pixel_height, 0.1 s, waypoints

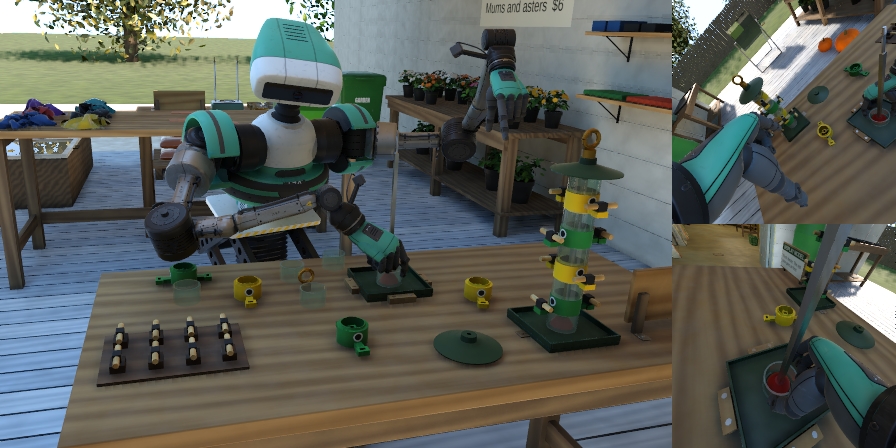R 132 503 1238, 21 90 37, 87 0 -49, 33, tips 16 15 124, 15 81 125, 6 45 62, -10 43 56, -22 42 51. L 368 206 1342, 0 100 0, -7 0 100, 72, tips 15 12 123, 15 -106 124, 6 -43 74, -10 -40 66, -21 -39 60. Base. Camera 546, 1 31 95, 100 -3 0

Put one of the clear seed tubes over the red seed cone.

R388268042500500499501t500500500i500500500m500500500r500500500l501499501 L496130341501500500499t500500500i500500500m500500500r500500500l500500500 B500500500
